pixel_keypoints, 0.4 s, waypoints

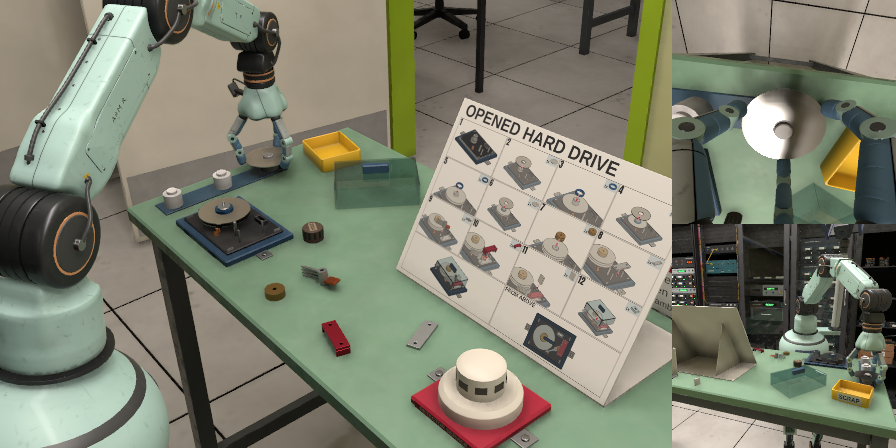R -136 -140 1632, 6 85 52, 97 -17 16, 86, tips 0 -51 147, 45 26 147, -44 25 147. Base. Camera 748, -6 -85 -51

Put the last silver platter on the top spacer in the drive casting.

R424306497408394497453384496t500503500i496498500m504498500
